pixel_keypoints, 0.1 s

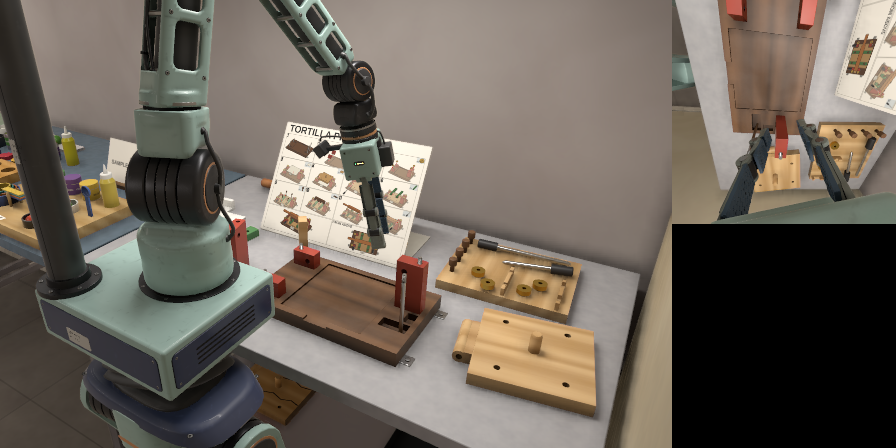R 81 12 1012, 22 89 41, 20 -45 87, 47. Base. Camera 1500, 0 -89 -45

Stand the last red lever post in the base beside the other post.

R505416520518512525515489524 B500500500
